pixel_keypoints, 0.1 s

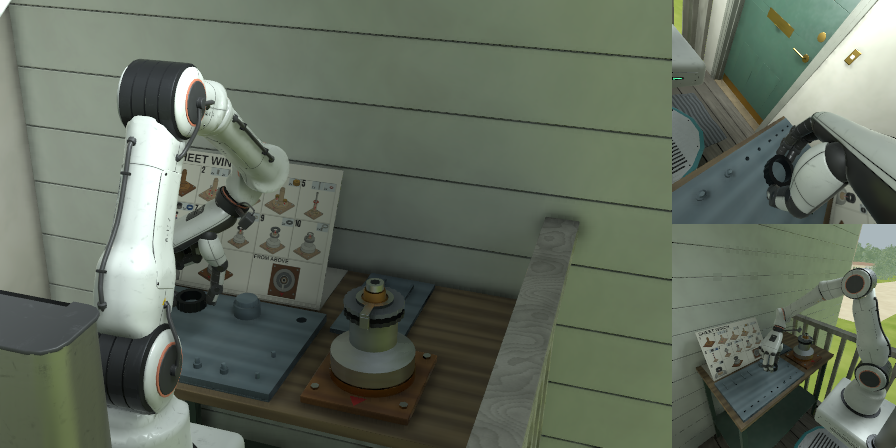R -274 135 1674, -2 90 44, -100 -2 -1, 50, tips 21 30 176, 34 102 178, 9 101 178, -14 60 80, -31 59 73. Base. Camera 952, 1 -91 -42

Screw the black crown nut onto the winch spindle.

R383505487401591485372590487t501511498i499494499m500494499r500500500l501500500 B500500500
